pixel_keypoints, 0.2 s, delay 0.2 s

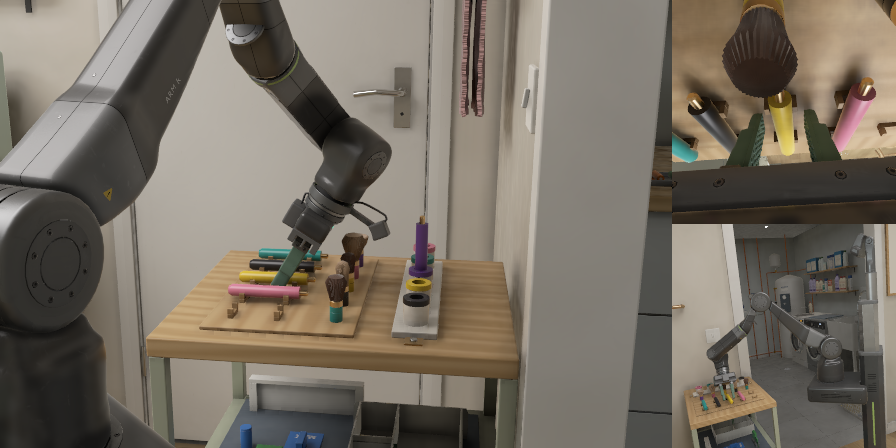R -79 79 1240, -50 81 29, -15 25 -96, 38. Base. Camera 416, 0 -97 -25

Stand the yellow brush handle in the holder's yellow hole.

R486480500449573486446579515 B500500500
